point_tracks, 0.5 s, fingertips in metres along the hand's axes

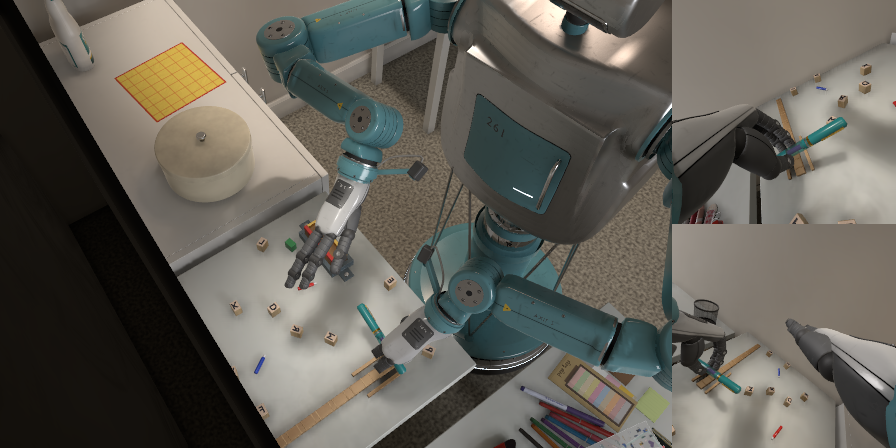R 13 55 947, 9 75 65, -70 51 -49, 30, tips 56 104 74, 27 143 97, 4 153 102. L 93 211 987, -13 36 93, 71 -62 34, 8, tips 11 -40 122, 24 -61 126, 7 -64 126. Base. Camera 1020, -2 -55 -84
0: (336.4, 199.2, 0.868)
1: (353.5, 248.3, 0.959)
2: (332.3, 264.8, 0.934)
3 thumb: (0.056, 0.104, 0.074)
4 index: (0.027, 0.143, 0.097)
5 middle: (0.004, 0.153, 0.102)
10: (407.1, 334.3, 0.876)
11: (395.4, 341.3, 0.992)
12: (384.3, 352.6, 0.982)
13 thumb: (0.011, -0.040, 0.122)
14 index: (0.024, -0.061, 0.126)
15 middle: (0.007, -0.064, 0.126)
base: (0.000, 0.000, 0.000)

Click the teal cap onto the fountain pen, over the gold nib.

0: (336.5, 197.0, 0.864)
1: (353.6, 246.6, 0.954)
2: (332.3, 263.1, 0.930)
3 thumb: (0.056, 0.103, 0.074)
5 middle: (0.004, 0.153, 0.101)
10: (401.6, 343.1, 0.901)
11: (399.6, 364.1, 1.006)
12: (391.7, 372.1, 0.999)
13 thumb: (0.015, -0.062, 0.112)
14 index: (0.022, -0.050, 0.122)
15 middle: (0.006, -0.049, 0.120)
